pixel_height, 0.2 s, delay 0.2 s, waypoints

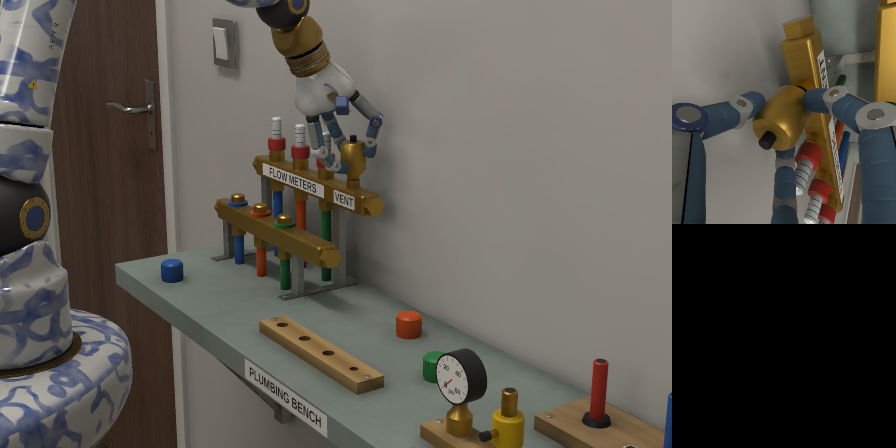R 23 323 1484, 38 89 26, -91 31 26, 35, tips 0 -26 146, 24 12 146, -21 13 147. Base. Camera 541, 0 28 96, 100 0 0

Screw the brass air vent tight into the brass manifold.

R351153217538589526485t500510496i485496495m513490493 B500500500
